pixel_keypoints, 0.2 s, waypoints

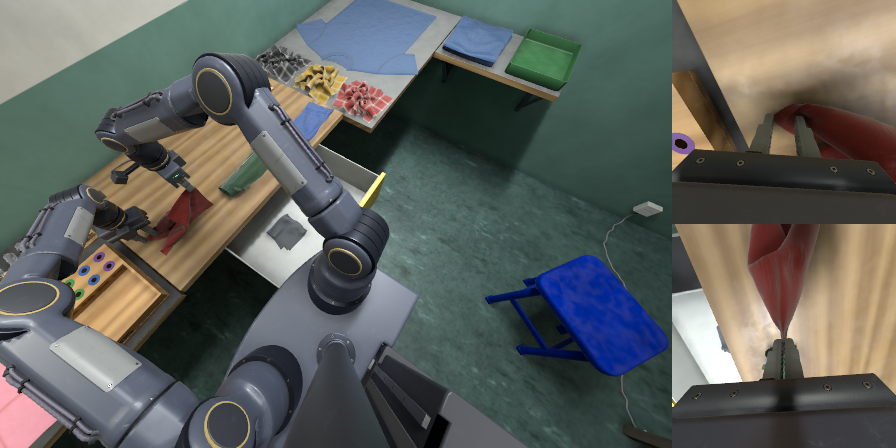R -447 -114 693, 2 37 93, -79 -57 24, 2. L -609 41 745, 0 41 91, 81 -53 24, 26. Base. Head -55 66. Camera 1533, 0 -41 -91

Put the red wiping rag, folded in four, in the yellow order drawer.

R323405500354444501351440498 L282494503321511502307523502 E501500
